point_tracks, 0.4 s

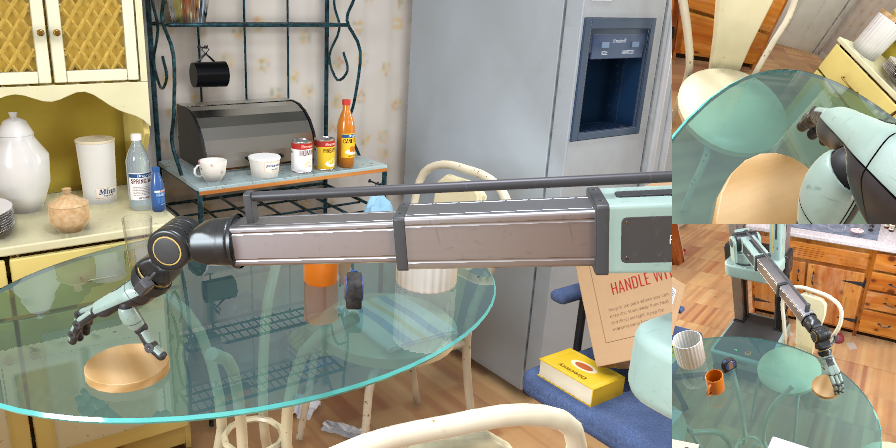R -363 216 1101, -3 96 27, -95 -11 29, 96, tips 15 -36 107, 21 130 107, 4 130 108, -13 130 105. Camera 592, 1 -95 -31
0: (112.4, 285.2, 1.068)
1: (147.1, 358.7, 1.084)
2: (87.2, 347.0, 1.117)
3: (0.015, -0.036, 0.107)
4: (0.021, 0.130, 0.107)
5: (0.004, 0.130, 0.108)
6: (-0.013, 0.130, 0.105)

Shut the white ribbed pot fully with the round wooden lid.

0: (113.2, 296.6, 1.072)
1: (148.0, 369.6, 1.089)
2: (88.0, 357.8, 1.121)
3: (0.015, -0.036, 0.106)
5: (0.004, 0.131, 0.108)
6: (-0.013, 0.131, 0.104)
